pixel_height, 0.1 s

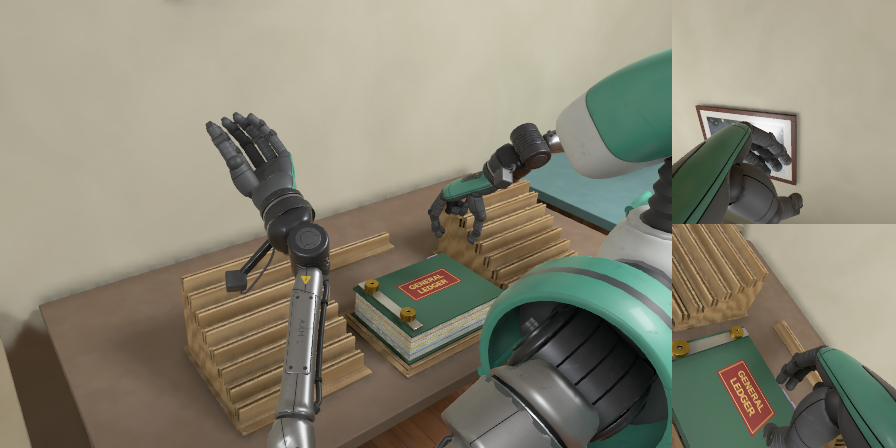R 243 548 967, 0 100 -1, -89 0 46, 47, tips 15 16 124, 24 77 125, 7 78 125, -10 40 66, -21 39 60. L -153 268 743, -62 -73 28, -5 -33 -94, 34, tips 15 -22 125, 21 -71 125, 4 -72 126, -13 -72 121, -28 -74 110. Base. Camera 738, 1 48 88, 100 -2 0

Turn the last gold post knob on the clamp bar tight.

R461225197500500499499t500499500i500500500m500501500r500500500l500500500 L218131470500500500499t500500500i500500500m500499500l500500500 B500500500
